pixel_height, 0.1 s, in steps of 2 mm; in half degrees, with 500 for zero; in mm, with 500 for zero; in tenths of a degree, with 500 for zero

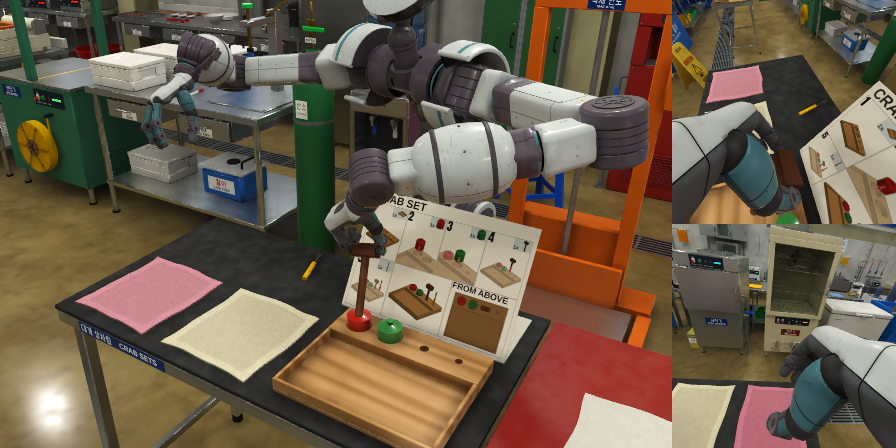R -400 494 1480, 19 91 -38, -77 -10 -63, 58, tips 21 19 153, 30 97 155, 5 98 155. L 56 647 1185, 39 89 24, 84 -23 -48, 34, tips 21 -20 153, 22 -94 155, 9 -55 79. Base. Camera 1695, 0 45 90, 100 1 0

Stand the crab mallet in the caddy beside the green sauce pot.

R177139599501500500499t500500500i500500500m500501500 L383254526517498495485t502472495i504528494m500500500 B500500500
